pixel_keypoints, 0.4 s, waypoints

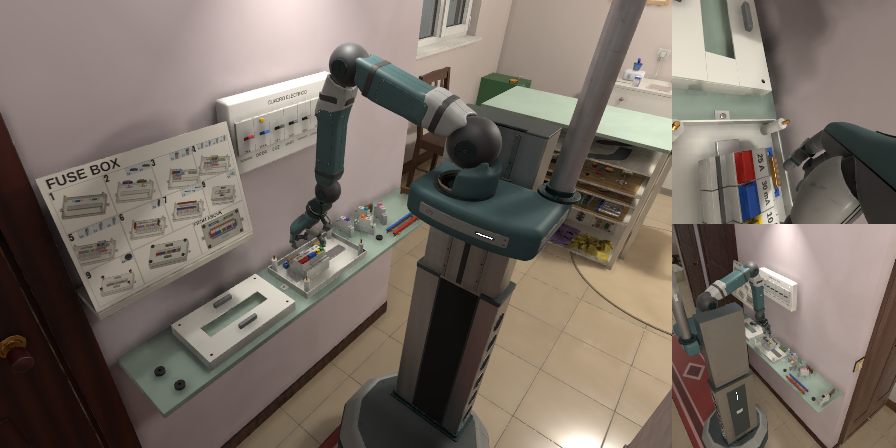R -88 68 1378, 23 69 69, -97 9 23, 52, tips 15 1 125, 15 93 126, 6 44 74. Base. Camera 936, 3 -83 -56

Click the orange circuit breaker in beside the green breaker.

R450503466476524484452543472t500500500i500500500m500500499 B500500500
